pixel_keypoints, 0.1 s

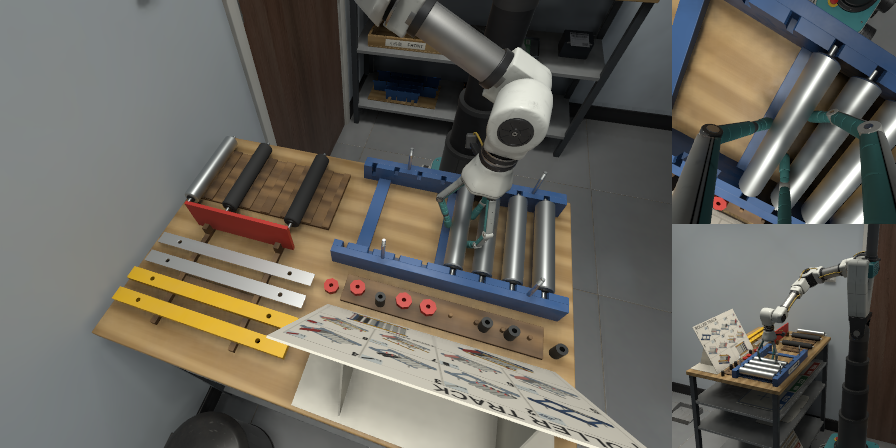R 266 5 754, 1 55 84, 94 27 -18, 57, tips 0 -23 202, 36 21 200, -35 21 200. Base. Camera 683, -7 -57 -82

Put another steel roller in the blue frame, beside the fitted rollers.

R642450501610497498635507503t500506496i500494498m500494498 B500500500
